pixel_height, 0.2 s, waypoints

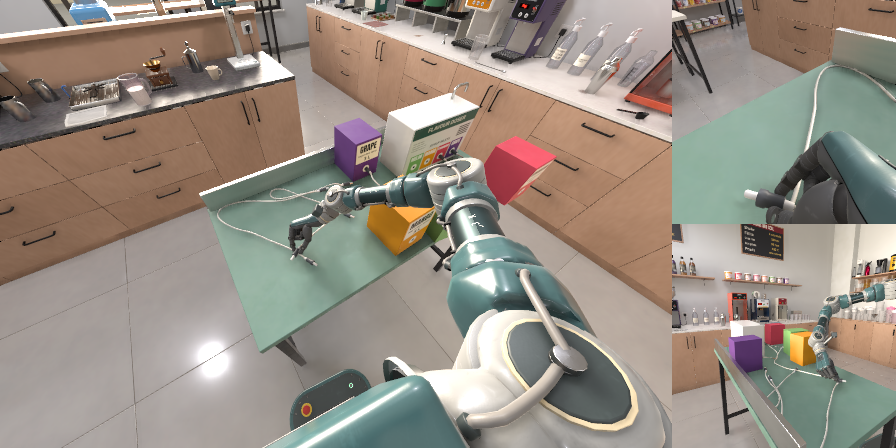R -128 639 383, -21 79 -58, -90 8 44, 3, tips 15 34 124, 16 58 125, 7 45 63, -10 41 56, -22 41 51. Base. Camera 685, 0 80 61, 100 0 0

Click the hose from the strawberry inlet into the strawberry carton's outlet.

R300250051499476498497t502515495i502487495m500500500r500502499l500501499 B500500500
